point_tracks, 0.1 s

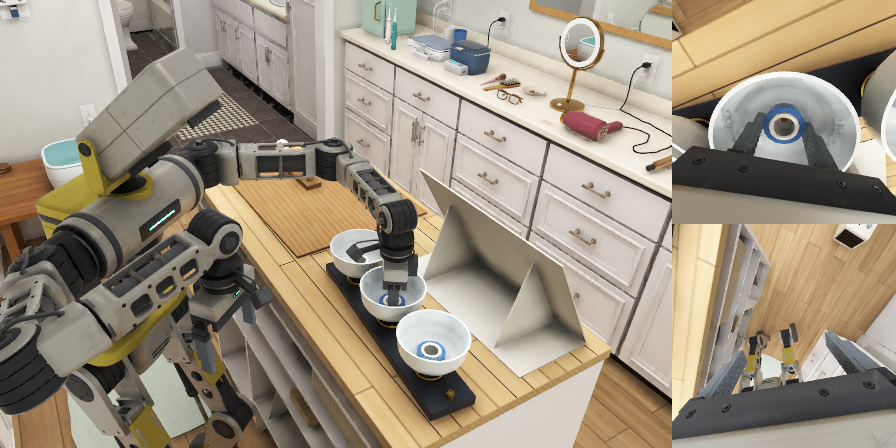R -172 188 931, 0 83 55, -40 50 -76, 110. L 119 160 1205, 0 83 55, 8 -55 83, 52. Base. Camera 881, 0 -83 -55
0: (220.9, 281.4, 0.865)
1: (249.8, 313.9, 0.981)
2: (206.1, 366.8, 0.882)
10: (394.7, 253.2, 1.139)
11: (391.6, 288.0, 1.235)
12: (391.5, 310.7, 1.175)
base: (0.000, 0.000, 0.000)

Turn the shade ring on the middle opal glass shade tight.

0: (221.0, 281.6, 0.865)
1: (249.8, 314.0, 0.981)
2: (206.1, 366.9, 0.882)
10: (394.7, 253.1, 1.139)
11: (398.1, 290.8, 1.227)
12: (384.8, 307.6, 1.183)
